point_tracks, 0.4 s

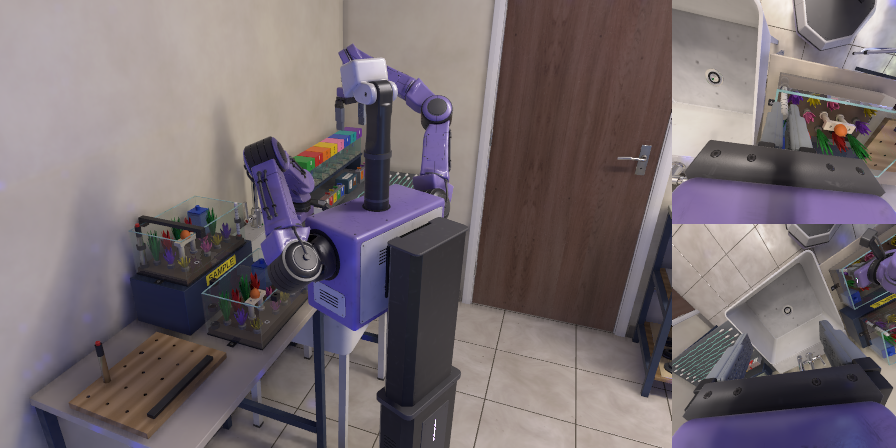R 52 -337 1693, 1 91 41, -72 29 -63, 94. L -110 63 1649, 2 91 42, -39 39 -83, 11. Base. Camera 929, -1 -91 -41
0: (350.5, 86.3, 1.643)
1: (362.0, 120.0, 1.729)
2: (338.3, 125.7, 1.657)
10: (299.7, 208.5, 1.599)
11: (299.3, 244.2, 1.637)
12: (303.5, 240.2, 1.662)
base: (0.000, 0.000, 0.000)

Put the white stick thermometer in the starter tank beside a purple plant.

0: (350.5, 86.2, 1.643)
1: (362.0, 120.0, 1.728)
2: (338.3, 125.7, 1.656)
10: (299.8, 211.8, 1.604)
11: (299.6, 247.1, 1.643)
12: (303.4, 243.5, 1.666)
